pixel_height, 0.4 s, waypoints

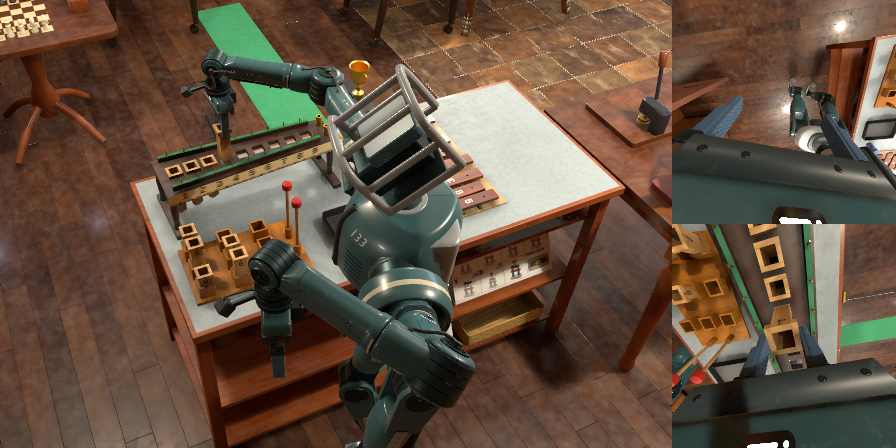R -293 1294 1653, 0 100 0, -45 0 89, 41. L -78 1066 756, 0 100 0, -9 0 100, 110. Base. Camera 1577, 2 71 70, 100 -2 0

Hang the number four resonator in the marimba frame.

R223145213499500500492 L277341511 B501500500
